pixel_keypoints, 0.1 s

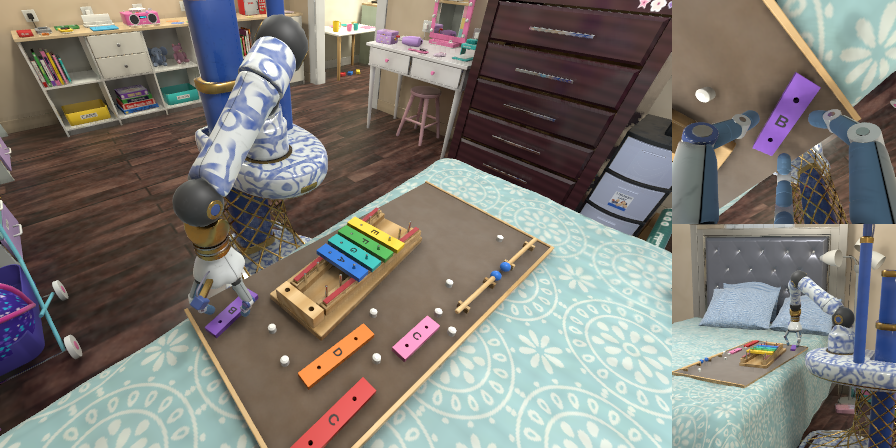R -218 159 667, -1 76 64, -84 -36 41, 64, tips 0 -40 147, 35 20 146, -35 20 147. Base. Camera 597, 1 -77 -64

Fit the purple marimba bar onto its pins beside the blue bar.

R384560517410632515382604514t500500500i500500500m500500500
